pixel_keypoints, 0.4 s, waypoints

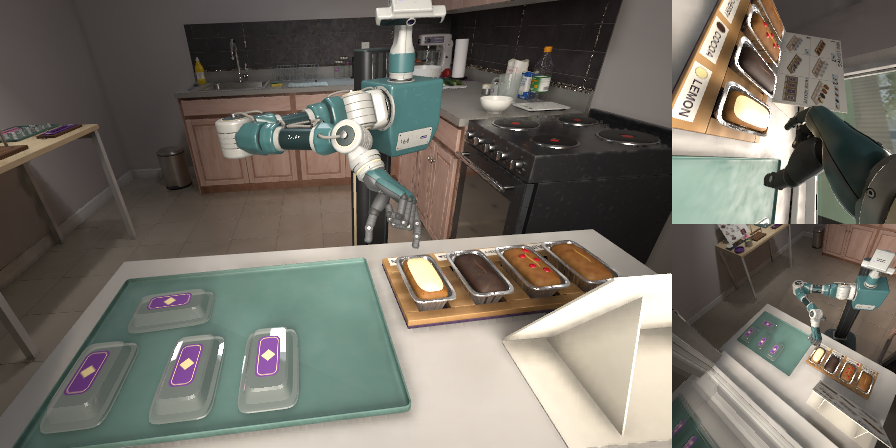R 112 30 692, -13 99 -4, 95 11 -30, 54, tips 15 0 125, 15 94 125, 6 43 74, -10 40 66, -21 39 59. Base. Camera 516, -4 -87 -49

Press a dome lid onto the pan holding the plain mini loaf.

R501442478469519509499537476t500500500i500500500m500500500r500500499l500500500 B500500500
